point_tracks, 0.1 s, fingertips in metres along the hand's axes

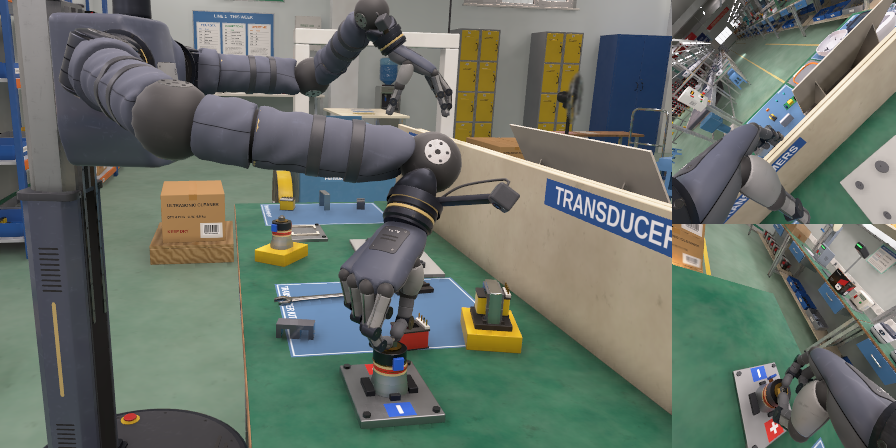R 59 137 678, -2 97 24, -59 18 -79, 3, tips 17 33 106, 19 58 108, 6 45 63, -10 42 56, -22 42 51. L 173 -241 1285, -2 97 24, -100 -3 1, 96, tips 15 12 123, 21 -106 124, 4 -106 125, -13 -107 122, -28 -104 102. Base. Camera 358, 2 -97 -24
0: (392.1, 242.2, 0.650)
1: (392.9, 342.3, 0.687)
2: (382.1, 349.2, 0.669)
3 thumb: (0.017, 0.033, 0.106)
4 index: (0.019, 0.058, 0.108)
5 middle: (0.006, 0.045, 0.063)
6 ring: (-0.010, 0.042, 0.056)
7 little: (-0.022, 0.042, 0.051)
10: (420.2, 50.4, 1.256)
11: (389.5, 108.6, 1.285)
12: (444.4, 109.9, 1.284)
13 thumb: (0.015, 0.012, 0.123)
14 index: (0.021, -0.106, 0.124)
15 middle: (0.004, -0.106, 0.125)
16 ring: (-0.013, -0.107, 0.122)
17 little: (-0.028, -0.104, 0.102)
base: (0.000, 0.000, 0.000)

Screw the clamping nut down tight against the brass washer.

0: (391.2, 244.0, 0.648)
1: (390.5, 342.7, 0.689)
2: (383.1, 352.7, 0.664)
3 thumb: (0.017, 0.030, 0.107)
4 index: (0.019, 0.061, 0.108)
6 ring: (-0.010, 0.041, 0.056)
7 little: (-0.021, 0.041, 0.051)
10: (420.3, 50.4, 1.255)
11: (389.6, 108.6, 1.285)
12: (444.5, 110.0, 1.284)
